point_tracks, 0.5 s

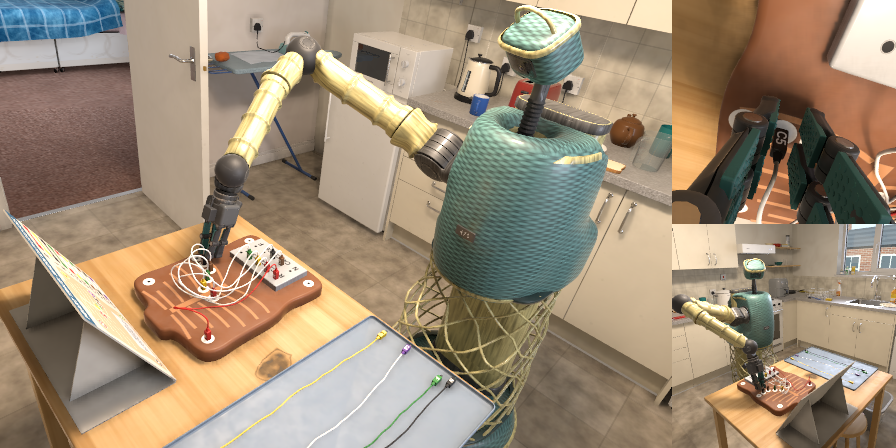R -342 70 1306, -31 90 30, 73 43 -53, 19. Base. Camera 846, 12 -85 -51
0: (220.8, 208.6, 1.270)
1: (206.0, 245.3, 1.317)
2: (214.5, 251.9, 1.296)
base: (0.000, 0.000, 0.000)

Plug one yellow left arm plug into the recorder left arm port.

0: (225.6, 186.3, 1.196)
1: (218.3, 224.5, 1.263)
2: (227.3, 231.0, 1.241)
